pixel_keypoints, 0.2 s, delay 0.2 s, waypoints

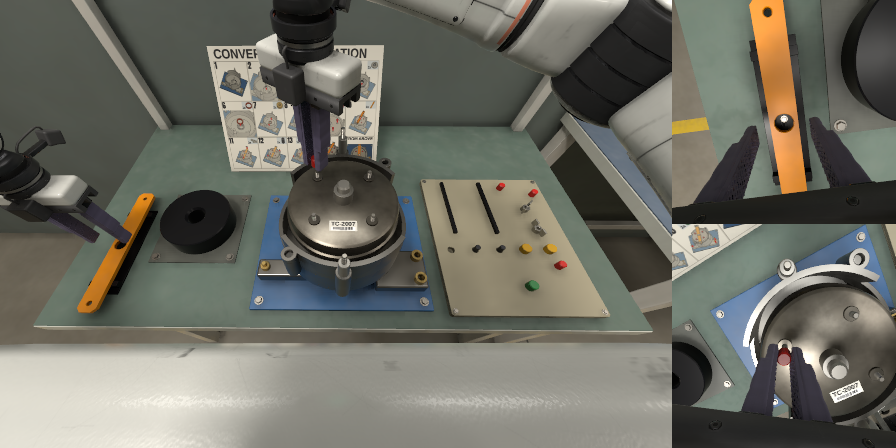R -35 -112 428, -1 54 84, 80 50 -32, 15. L -498 26 541, 0 54 84, 100 0 0, 61. Base. Head 0 57. Camera 518, 0 -54 -84

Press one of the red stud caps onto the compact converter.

R474317544473407530486418536 L220466500 B501500500 E501500
